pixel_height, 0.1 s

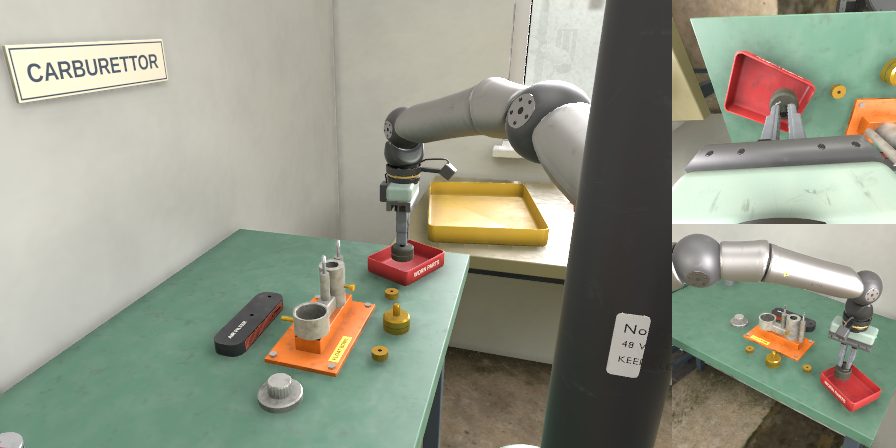R 123 397 945, 0 100 0, -29 0 -96, 11. Camera 482, -1 36 93, 100 3 0

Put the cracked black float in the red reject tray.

R402244067500500500497
